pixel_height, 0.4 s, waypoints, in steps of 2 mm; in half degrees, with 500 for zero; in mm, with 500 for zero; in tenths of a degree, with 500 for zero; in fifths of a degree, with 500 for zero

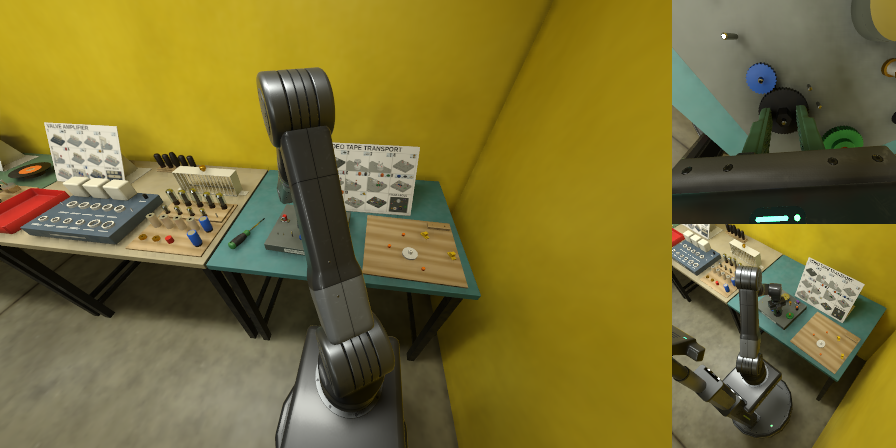R -83 626 592, 0 100 1, 60 0 80, 27. Base. Head 8 43. Camera 1527, 0 69 72, 100 0 0

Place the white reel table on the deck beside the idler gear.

R315231461 B500500500
